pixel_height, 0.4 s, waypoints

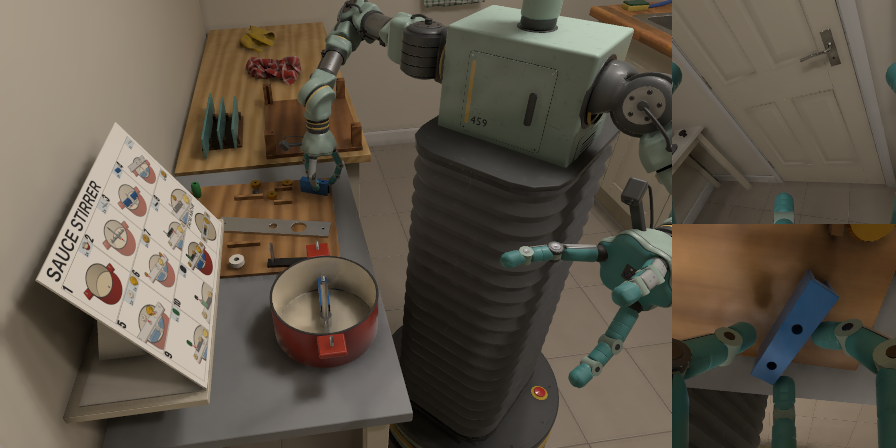R -69 739 1134, -2 100 -7, 32 7 94, 46, tips 0 -31 147, 27 15 147, -27 16 147. L 228 394 345, -88 7 -47, -47 -7 88, 142, tips 0 82 147, 71 -41 147, -71 -41 147. Base. Camera 788, -2 62 79, 100 3 0

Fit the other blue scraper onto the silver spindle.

R319179049500500500484t500509500i493496500m508496500 L567309394500500500500 B500500500
